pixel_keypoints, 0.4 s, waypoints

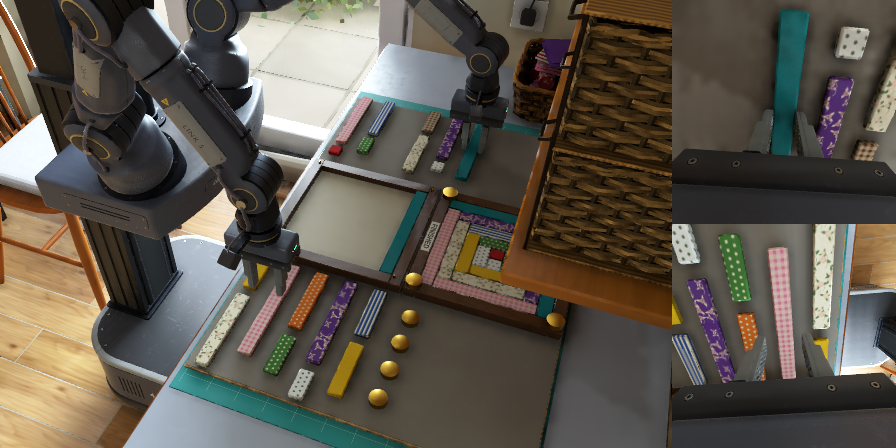R -115 100 1165, 1 71 70, -93 -25 27, 41. L 299 -172 1513, 1 71 70, -93 -25 27, 24. Camera 1716, -1 -71 -70

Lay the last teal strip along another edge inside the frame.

R425512500 L626288465613361463623360471
